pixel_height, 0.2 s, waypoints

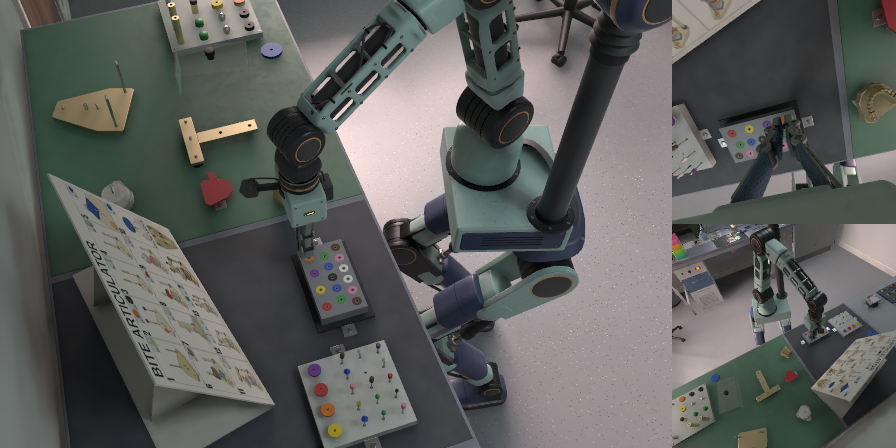R -69 1068 744, 0 100 0, -31 0 95, 6. Base. Camera 1138, -1 80 60, 100 1 0

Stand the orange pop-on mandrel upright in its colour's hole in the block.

R304247063500500500494 B500500500
